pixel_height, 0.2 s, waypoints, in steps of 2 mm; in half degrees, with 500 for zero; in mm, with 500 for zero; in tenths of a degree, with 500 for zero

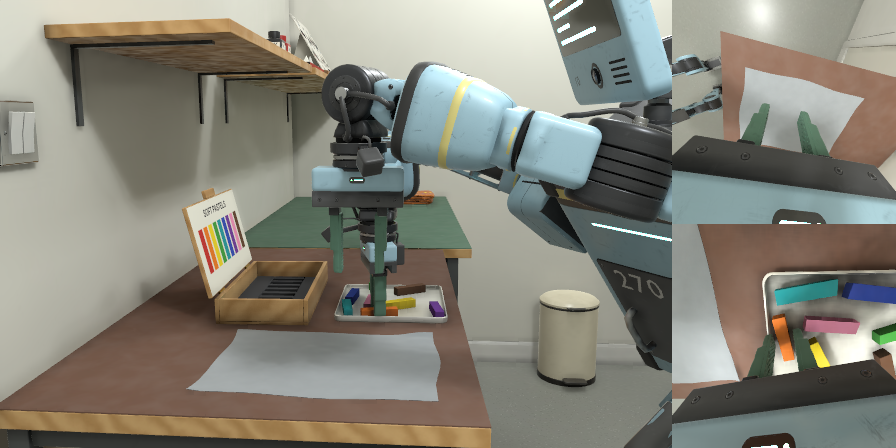R 70 328 1095, 0 100 0, -10 0 99, 26. L 26 177 784, -1 100 0, -99 -1 11, 40. Base. Camera 1152, 0 16 99, 100 2 0

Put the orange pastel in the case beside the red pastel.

R377305412500501500487 L358262487500499500500 B500500500
